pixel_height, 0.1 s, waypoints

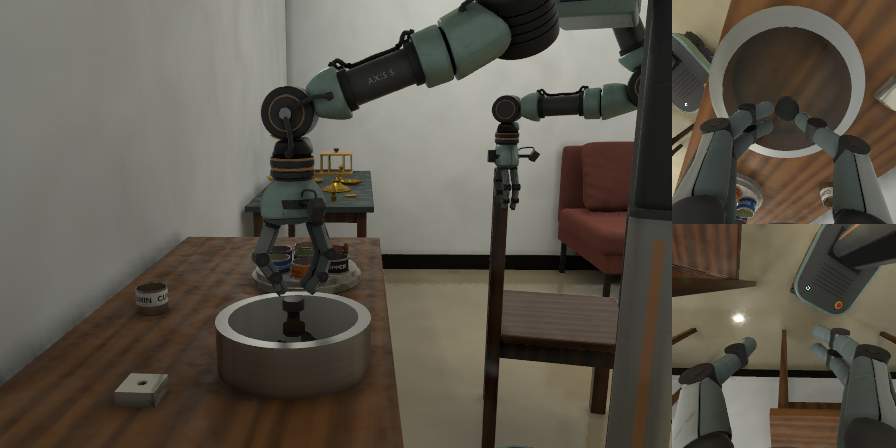R 433 265 1505, 1 100 1, 3 0 -100, 61, tips 0 -40 145, 12 39 146, -12 39 147. L -59 253 792, 0 100 0, -90 0 -43, 24, tips 0 21 145, 12 -20 147, -12 -20 147. Base. Camera 373, 0 21 98, 100 1 0

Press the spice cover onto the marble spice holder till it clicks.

R503200108499500501501t500499500i500501500m500500500 L294281120499500500501t500500501i500500500m500500500 B500500500
